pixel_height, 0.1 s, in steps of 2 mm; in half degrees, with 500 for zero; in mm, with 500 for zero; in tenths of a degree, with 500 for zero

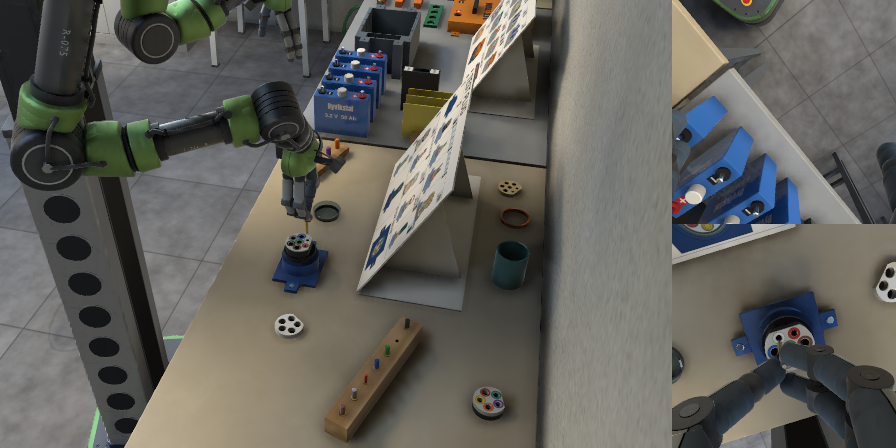R -61 821 1036, 2 99 -11, -41 -9 -91, 0, tips 0 -8 145, 12 6 147, -12 4 145. L -138 760 1595, 0 100 0, -56 0 83, 126, tips 0 75 145, 12 -74 147, -12 -74 147. Base. Camera 1802, 0 64 77, 100 0 0

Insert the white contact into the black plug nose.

R303217482499500499500t500502499i500496498m500500500 L277041521 B500500500
